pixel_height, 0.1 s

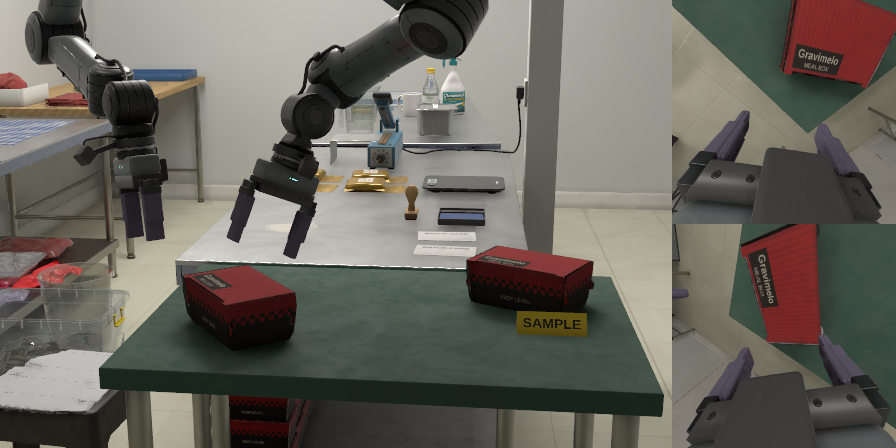R -117 392 1460, -34 92 -19, 80 39 46, 94. L -315 389 1519, 9 98 -15, 49 -17 -85, 94. Base. Camera 551, 0 24 97, 100 1 0

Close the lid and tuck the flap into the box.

done
